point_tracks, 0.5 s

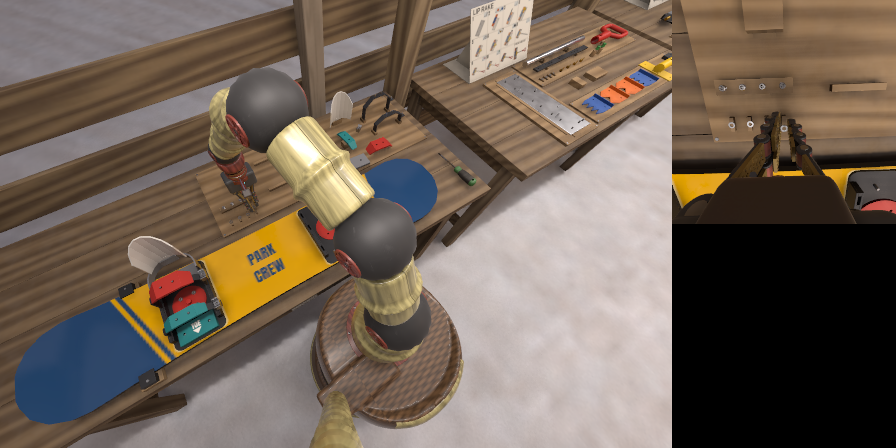R -303 -74 972, -1 47 88, 85 -46 25, 10. Base. Camera 867, 0 -48 -88
0: (241.2, 182.7, 0.865)
1: (247.3, 204.4, 0.968)
2: (255.1, 200.7, 0.975)
base: (0.000, 0.000, 0.000)

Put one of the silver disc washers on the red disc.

0: (240.7, 178.6, 0.846)
1: (248.5, 200.8, 0.949)
2: (253.7, 198.2, 0.954)
